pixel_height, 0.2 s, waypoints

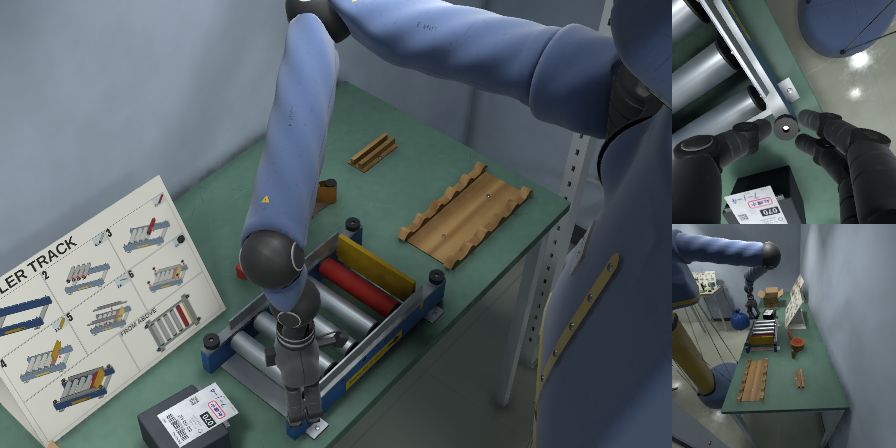R -56 1362 906, -1 100 1, 26 1 -97, 28, tips 0 -26 176, 15 25 178, -15 24 178. Base. Camera 1460, 0 72 70, 100 -1 0

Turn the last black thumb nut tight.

R296399097500452499501t500499500i500499500m500501501 B500500500
